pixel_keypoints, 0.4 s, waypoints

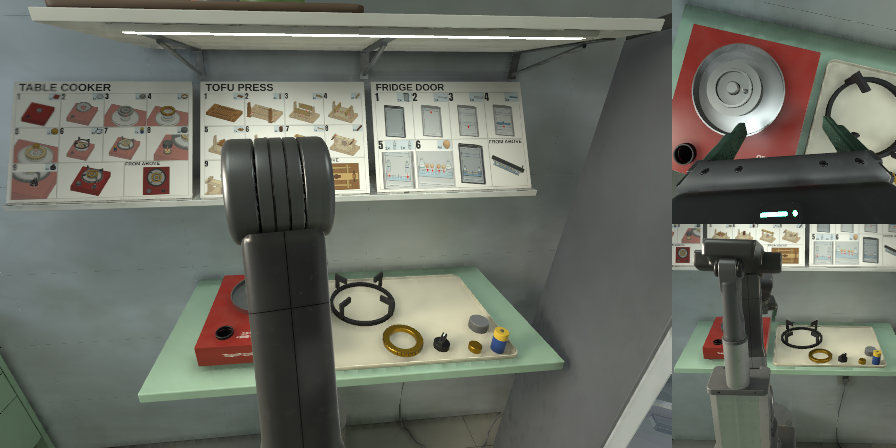R -101 155 834, -16 69 70, 91 -17 37, 110. Base. Head -5 24. Camera 618, 0 -91 -41

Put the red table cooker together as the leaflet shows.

R525582469494627485541615464 B500500500
